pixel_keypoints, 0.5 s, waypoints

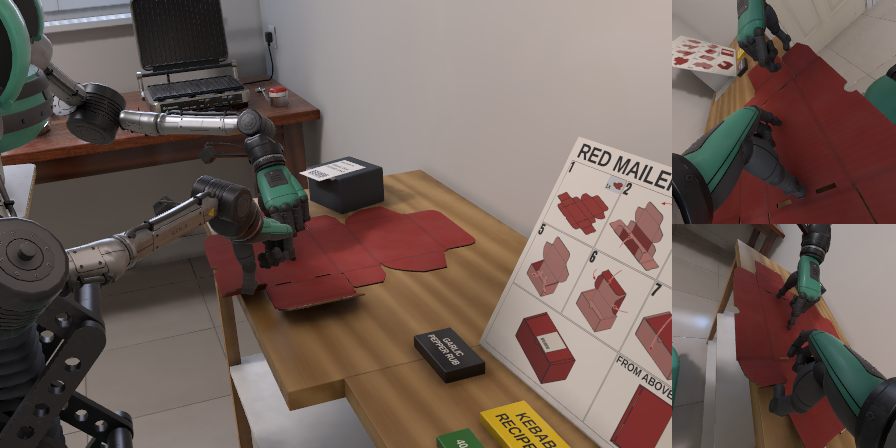R -116 88 1202, 12 88 46, 27 -48 84, 30, tips 16 16 107, 16 78 107, 6 44 74, -10 40 66, -22 39 60. L -96 36 1385, 14 92 37, -34 -30 89, 72, tips 12 14 122, 15 -102 125, 6 -43 73, -10 -41 65, -21 -39 59. Base. Camera 543, -8 -93 -36

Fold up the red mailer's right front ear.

R412475505420587507430564504t502502499i500500500m500500500r500500500l500500500 L436442502440524497451546507t502495502i501500500m500500500r500500499l501500499 B500500500
